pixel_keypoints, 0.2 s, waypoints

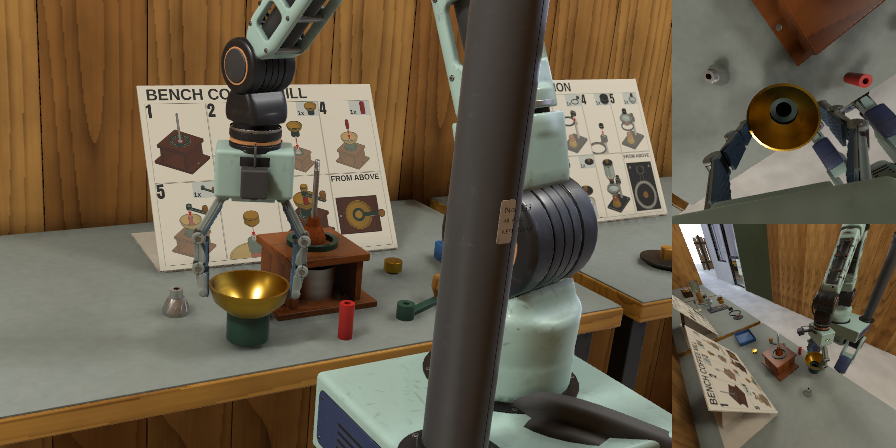R -111 78 1126, -7 95 30, 99 3 11, 102. Base. Camera 506, 7 -95 -31

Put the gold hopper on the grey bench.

R417460501369591502458594501 B500500500
